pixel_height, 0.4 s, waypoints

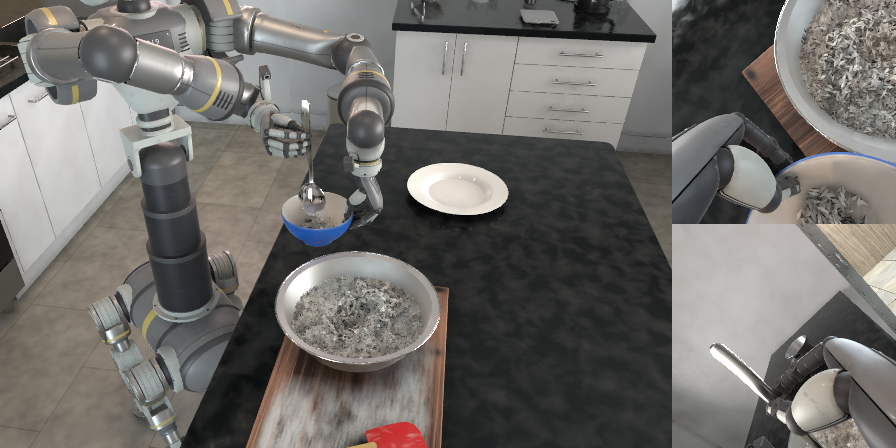R -56 501 1004, 91 2 -42, -42 8 -90, 0, tips 14 34 103, 19 44 105, 3 42 104, -10 42 101, -23 40 92. L 28 709 1030, -59 81 1, -79 -58 18, 0, tips 12 -34 103, 17 -45 105, 2 -44 104, -11 -42 101, -24 -41 92. Camera 879, 0 57 82, 100 0 0

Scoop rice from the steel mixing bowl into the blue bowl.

R303136378502500499500t503530482i496480489m502486491r500499499l500501500 L348221170500500501500t500470482i499525485m502509495r500502499l500499500
